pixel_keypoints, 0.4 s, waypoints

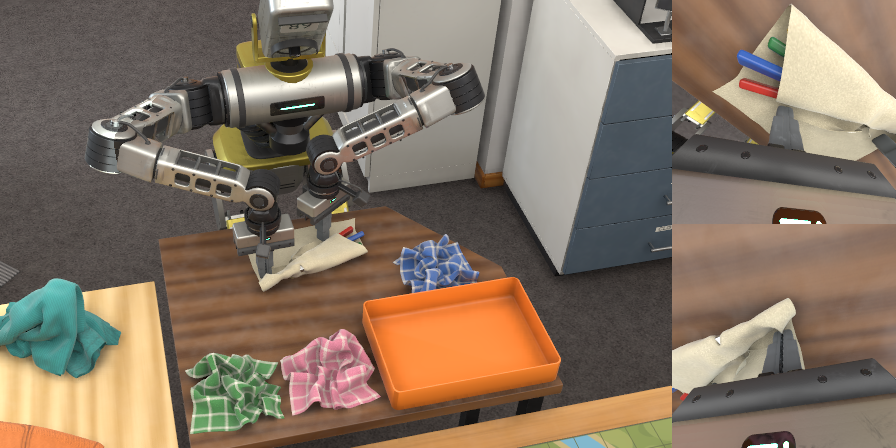R -141 92 1903, -2 74 67, -96 17 -23, 2. L -27 20 1986, -2 74 67, -66 50 -57, 0. Base. Camera 2164, 2 -74 -67

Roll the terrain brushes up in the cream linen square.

R427501498436565499422569498 L488446499483517499491507500 B500500500
